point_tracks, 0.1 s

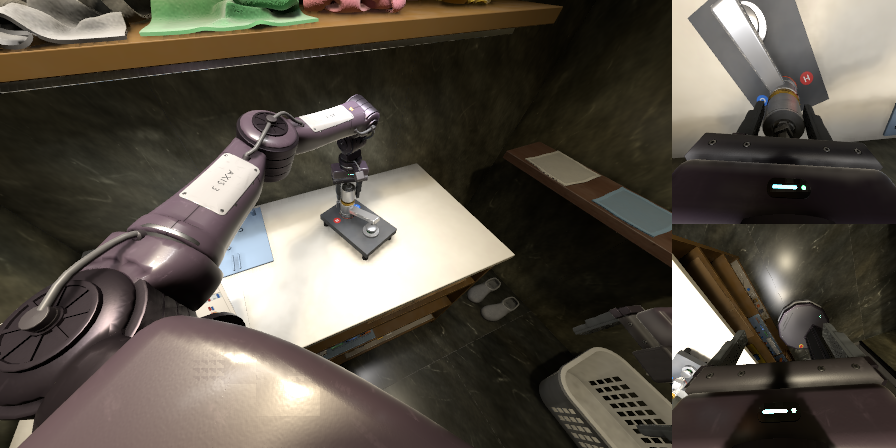R 408 218 326, 0 64 77, 3 77 -64, 110. L 42 -101 778, 0 64 77, -99 13 -11, 55. Base. Camera 685, 0 -64 -77
0: (725.1, 358.4, 0.234)
1: (582.5, 325.7, 0.368)
2: (657.7, 434.3, 0.284)
10: (348.7, 164.9, 0.686)
11: (336.4, 195.2, 0.774)
12: (357.6, 192.8, 0.782)
base: (0.000, 0.000, 0.000)

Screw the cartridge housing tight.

0: (724.8, 358.2, 0.234)
1: (582.4, 325.6, 0.368)
2: (657.7, 434.2, 0.285)
10: (348.6, 164.9, 0.687)
11: (342.4, 194.5, 0.777)
12: (351.8, 193.4, 0.780)
